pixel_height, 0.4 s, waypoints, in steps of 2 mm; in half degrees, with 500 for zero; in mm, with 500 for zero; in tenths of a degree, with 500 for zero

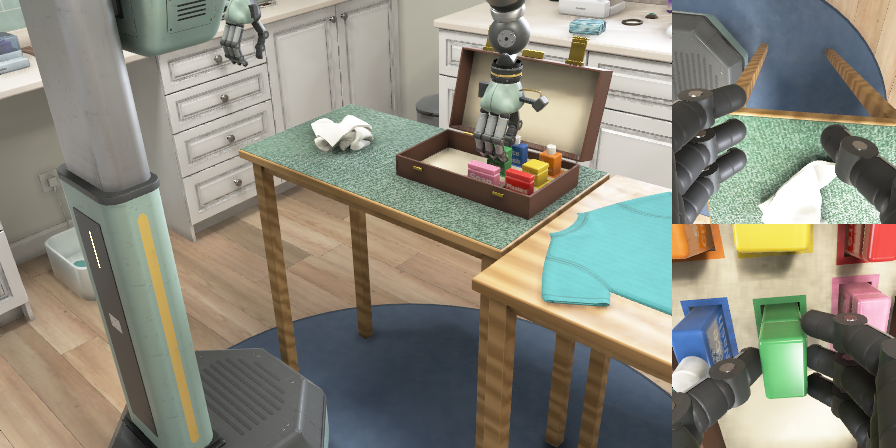R 294 579 1305, -3 100 -1, -71 -3 -70, 22, tips 0 -20 145, 23 19 146, 0 20 146, -23 19 147. L -261 470 1762, -1 100 -1, 72 1 70, 47, tips 0 33 145, 23 -31 147, 0 -32 147, -23 -31 147. Base. Camera 1462, -4 49 87, 100 8 0

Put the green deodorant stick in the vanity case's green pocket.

R501146443501500499502t500499500i500501500m500501500r500501500 L260062486500529500501t500500500i500500500m500500500r500500500 B500500500
